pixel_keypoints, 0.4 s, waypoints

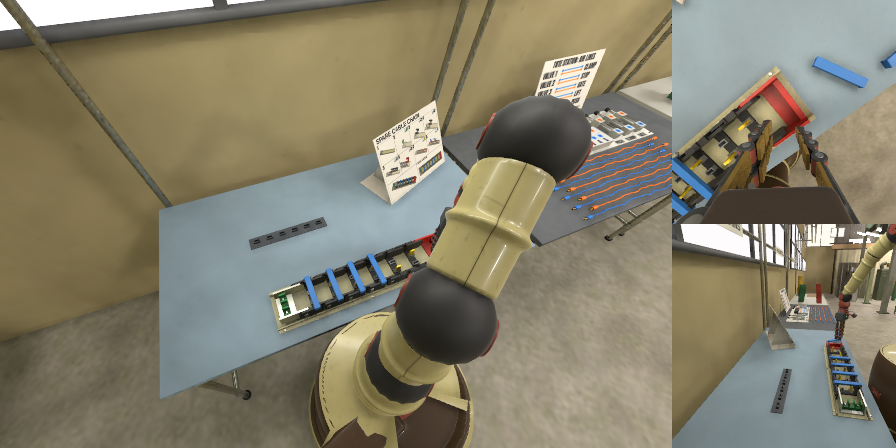R 369 78 937, -1 59 81, 97 21 -14, 38. Base. Camera 1732, 0 -59 -81

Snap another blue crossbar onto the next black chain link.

R658488530635511535650526518 B500500500
